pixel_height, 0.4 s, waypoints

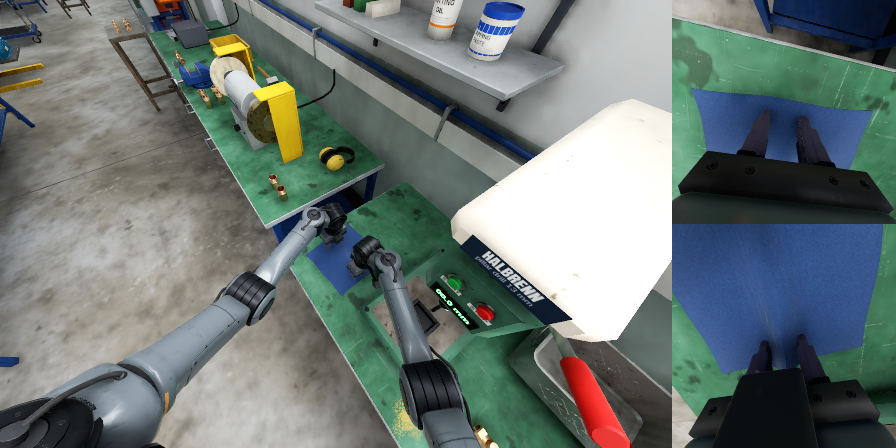R 86 810 309, -4 100 6, 81 0 59, 38. L -14 811 434, -4 100 6, 81 0 59, 37. Base. Head 22 57. Camera 825, 0 84 54, 100 0 0

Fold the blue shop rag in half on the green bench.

R358271014500500500500 L331240025500500501529 B500500500
